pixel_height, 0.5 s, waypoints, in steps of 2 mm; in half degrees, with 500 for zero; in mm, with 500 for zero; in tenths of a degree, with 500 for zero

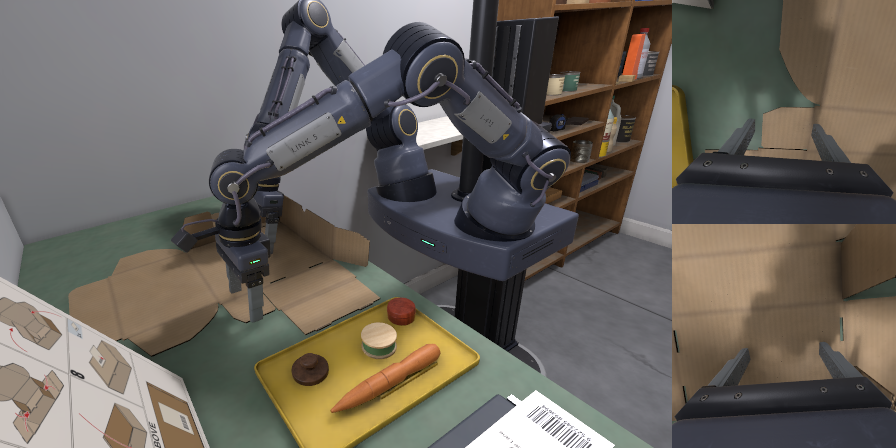R -204 408 790, -22 97 -15, -56 0 83, 100. L -183 399 554, -10 99 2, -56 -7 83, 81. Base. Camera 1205, -3 43 90, 100 6 0

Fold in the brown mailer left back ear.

R258244391500501500501 L242301397500501500500 B500500500
